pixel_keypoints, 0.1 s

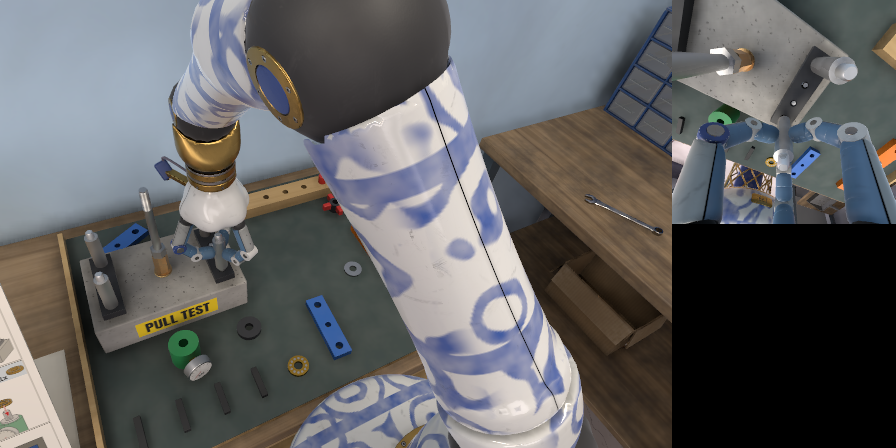R -172 43 690, -11 68 72, 87 -28 40, 13, tips 0 -15 131, 13 7 132, -12 7 132. Base. Camera 1453, 11 -68 -73

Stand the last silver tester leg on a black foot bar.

R378458506378548509391542502t500505498i492495495m508495495
